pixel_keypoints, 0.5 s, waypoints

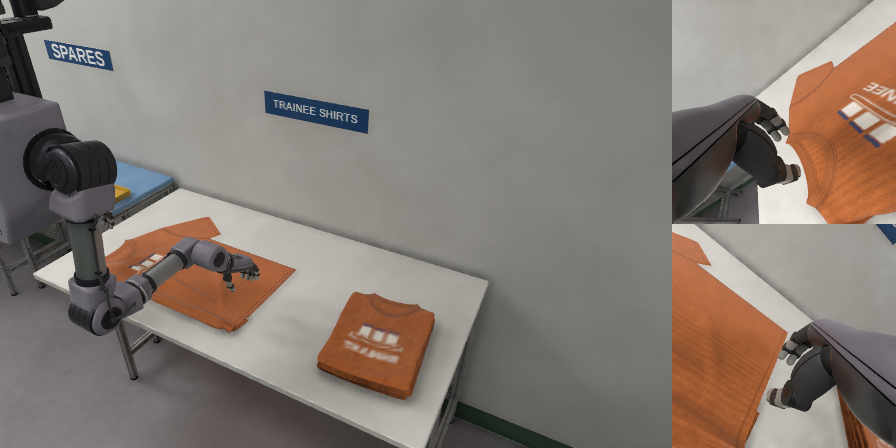R -306 182 1511, 2 79 61, 46 -55 70, 46, tips 15 16 125, 23 78 125, 5 78 125, -14 78 122, -34 78 109. L -850 22 1745, 3 80 61, -46 55 -70, 46, tips 15 -17 124, 23 -77 125, 5 -77 125, -14 -78 121, -35 -78 109. Base. Camera 1900, 2 -85 -53

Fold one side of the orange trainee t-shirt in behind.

R397539501396594499410572503t500500500i500500500r500500500l500500500 L256466501259515499276498503t500500500i500500500r500500500l500500500 B591508497
